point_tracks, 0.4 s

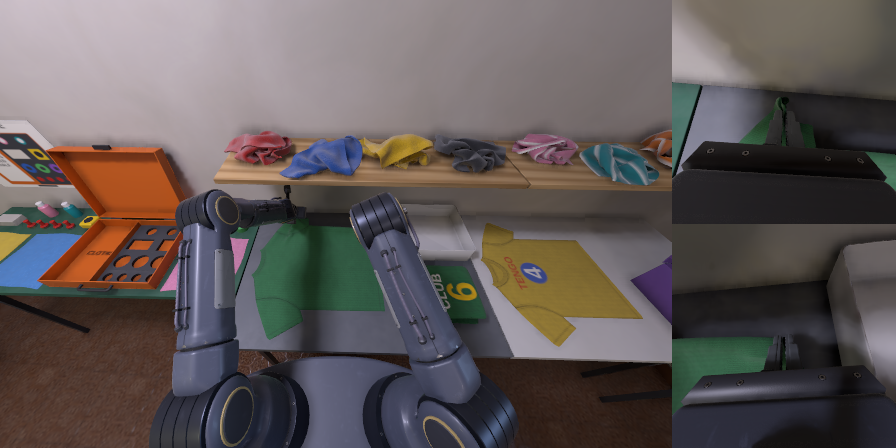R 140 22 956, 1 0 100, 100 2 -1, 5. L -174 -46 980, 1 -1 100, 100 2 -1, 5. Base. Head 0 48. Camera 774, 0 -67 -74
0: (372.1, 229.1, 0.836)
1: (364.8, 228.2, 0.956)
2: (370.6, 228.3, 0.956)
10: (289.3, 211.4, 0.860)
11: (298.2, 212.6, 0.980)
12: (292.4, 212.4, 0.980)
base: (0.000, 0.000, 0.000)
head: (0.002, 0.837)

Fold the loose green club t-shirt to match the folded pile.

0: (373.0, 232.4, 0.814)
1: (365.2, 228.2, 0.933)
2: (371.6, 228.2, 0.933)
10: (286.7, 214.7, 0.817)
11: (296.4, 212.9, 0.936)
12: (290.0, 212.7, 0.937)
head: (0.005, 0.836)
